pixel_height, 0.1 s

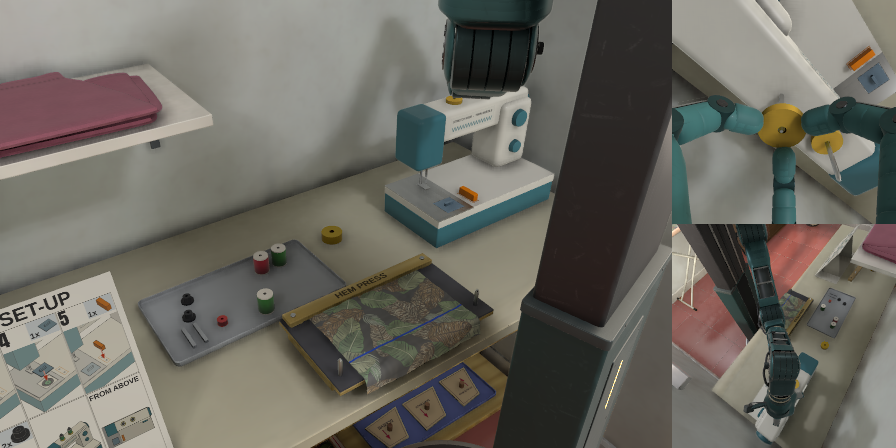R 325 456 1312, -2 100 -1, -63 -2 -78, 31, tips 0 -26 136, 20 12 137, -19 11 137. Base. Camera 771, -1 55 83, 100 2 0

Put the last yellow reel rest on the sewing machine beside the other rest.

R478082291500500500485t500506497i492493494m507494496 B500500500
